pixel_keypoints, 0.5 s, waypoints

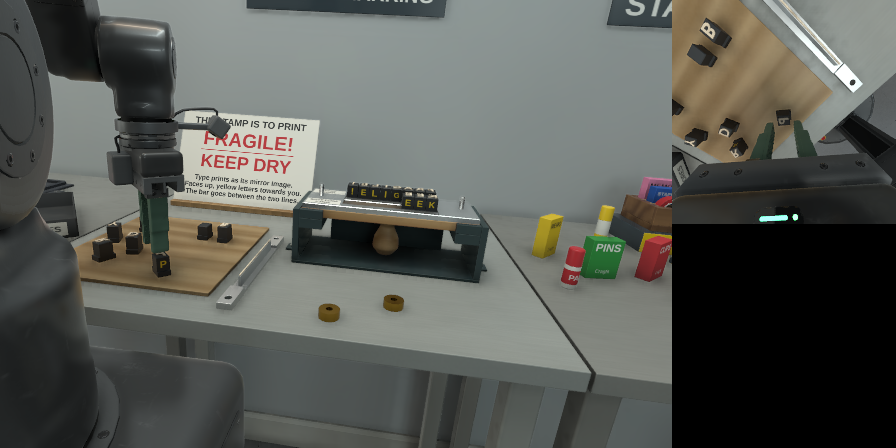R -237 19 545, -7 95 31, 61 28 -74, 27. Base. Camera 251, 6 -95 -31

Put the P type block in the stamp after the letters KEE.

R316416518
